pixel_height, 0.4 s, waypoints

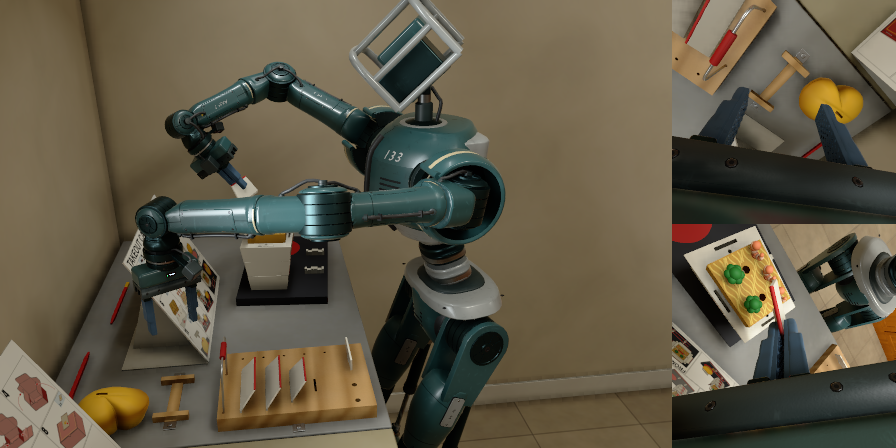R -252 519 1520, 60 79 12, 79 -56 -25, 3. L -317 615 1029, 0 100 1, -82 0 -58, 68. Base. Camera 836, -1 38 92, 100 2 0

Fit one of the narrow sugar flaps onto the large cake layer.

R248179307499565499503 L172320221 B500500500
